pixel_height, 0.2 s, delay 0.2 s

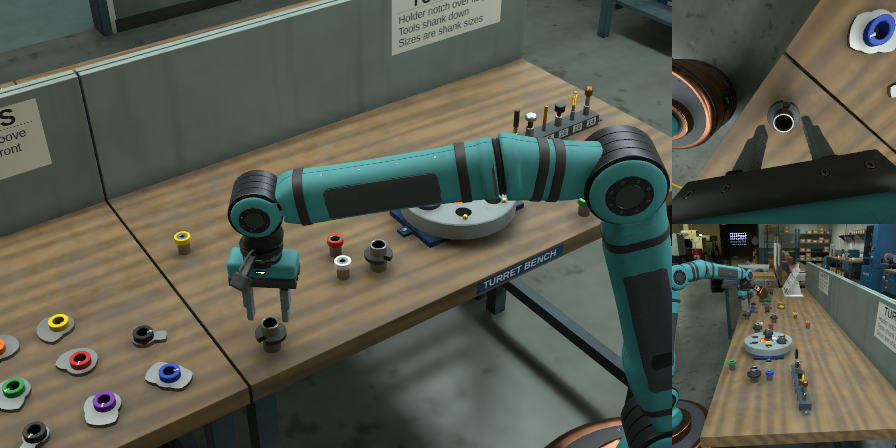R -150 1021 1165, 0 100 1, -99 0 11, 48. Base. Camera 1102, -2 59 81, 100 3 0

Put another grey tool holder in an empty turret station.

R269317066500500500500 B500500500
